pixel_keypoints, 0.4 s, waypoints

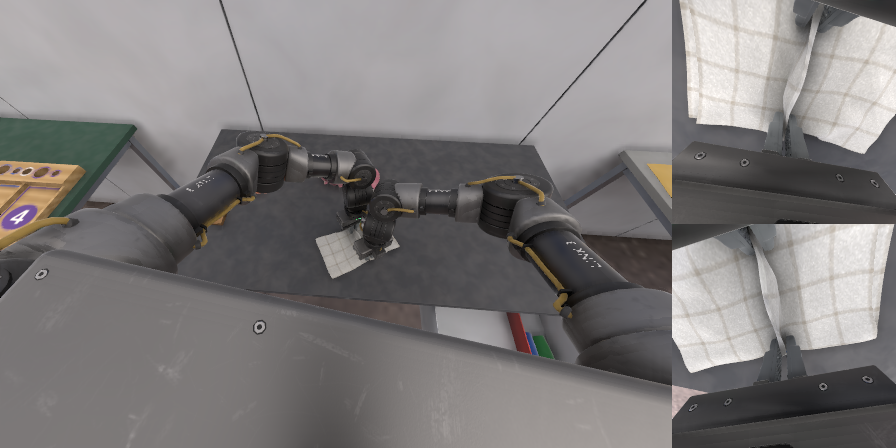R 111 107 757, 0 50 87, 89 -39 23, 9. L 60 18 807, 0 50 87, -89 39 -23, 6. Base. Head 12 60. Camera 1523, 0 -50 -87

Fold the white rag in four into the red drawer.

R537522495529546497534543494 L518478495512508494520502497 B500500500
